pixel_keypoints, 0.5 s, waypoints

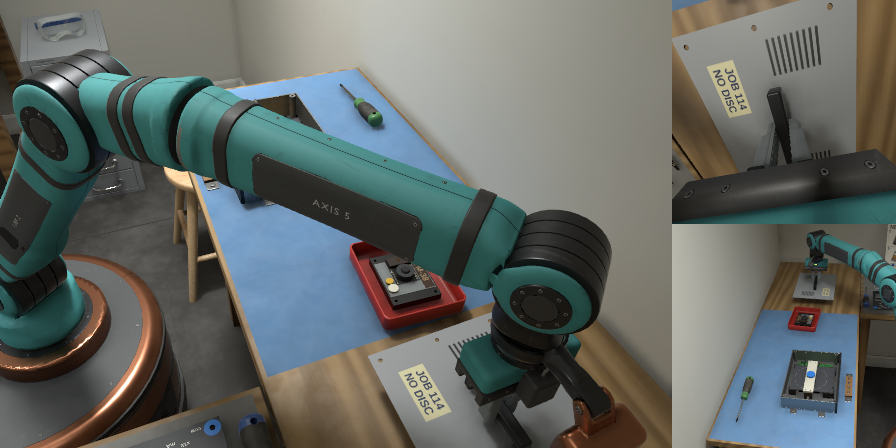R 183 205 612, 0 74 68, 92 -25 28, 16. Camera 633, 3 -74 -67

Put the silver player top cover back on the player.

R623522591596633580616623576
